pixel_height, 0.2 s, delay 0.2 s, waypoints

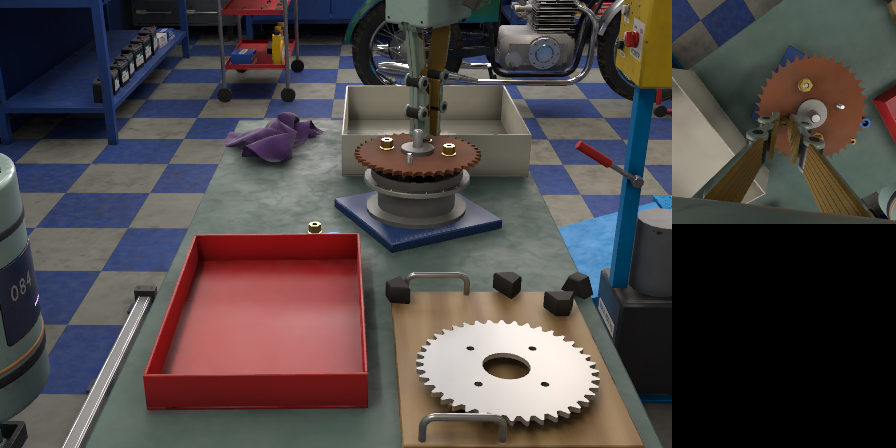R 140 414 1328, 0 100 0, -67 0 -74, 16. Camera 561, 0 41 91, 100 1 0

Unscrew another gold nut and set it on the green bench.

R425122147500421500493
